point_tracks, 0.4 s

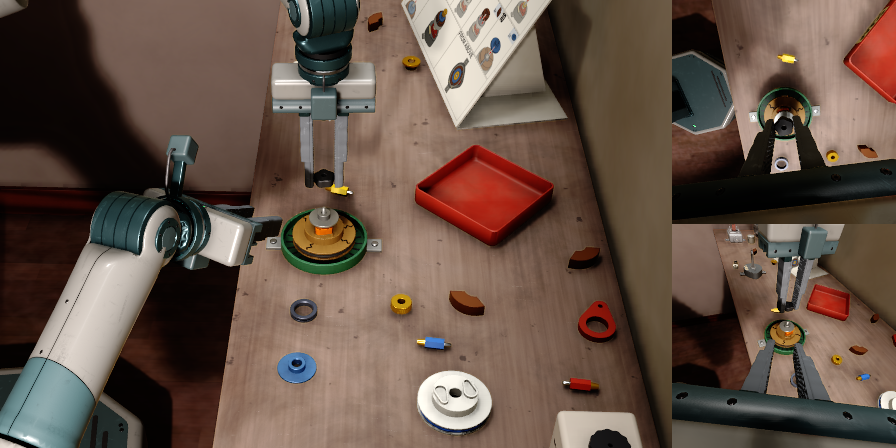R -95 -3 1215, 40 -4 92, 87 32 -36, 29. L -16 -65 1344, 0 75 66, 100 -1 1, 28. Base. Camera 951, 0 -75 -66
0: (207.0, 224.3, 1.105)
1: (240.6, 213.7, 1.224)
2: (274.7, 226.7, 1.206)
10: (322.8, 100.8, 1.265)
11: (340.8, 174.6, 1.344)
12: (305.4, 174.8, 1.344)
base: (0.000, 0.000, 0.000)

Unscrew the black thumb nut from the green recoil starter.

0: (245.2, 211.8, 1.168)
1: (273.6, 203.0, 1.287)
2: (306.5, 215.2, 1.269)
10: (322.5, 51.5, 1.325)
11: (329.6, 126.3, 1.402)
12: (316.2, 123.8, 1.406)
